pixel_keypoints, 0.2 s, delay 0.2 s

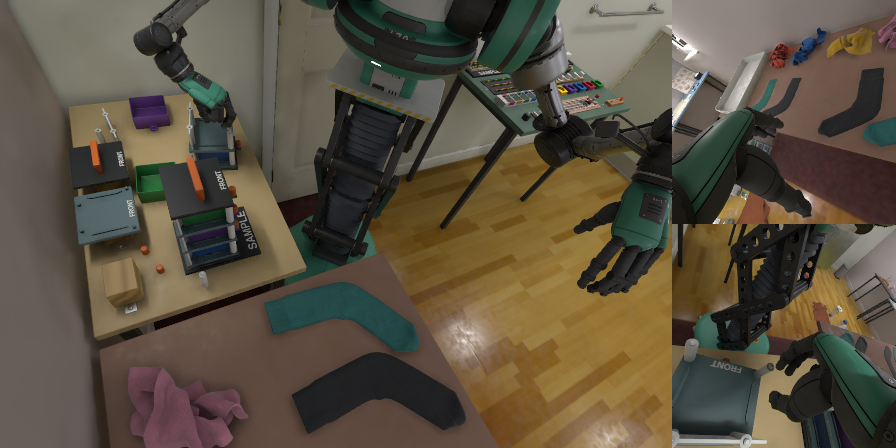R -314 -270 903, -18 57 80, 98 16 10, 29, tips 15 26 124, 23 70 125, 6 70 125, -10 40 65, -21 39 59. L 419 51 586, -18 58 80, 31 -74 60, 96, tips 15 12 123, 21 -106 124, 4 -106 126, -13 -107 122, -28 -104 102. Base. Camera 1599, 18 -57 -80

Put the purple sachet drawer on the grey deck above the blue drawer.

R357262470355323478375335467t500495501i500502500m500501500r500500500l500500501 L808480501742506501749587501t500500500m500500500 B500500500
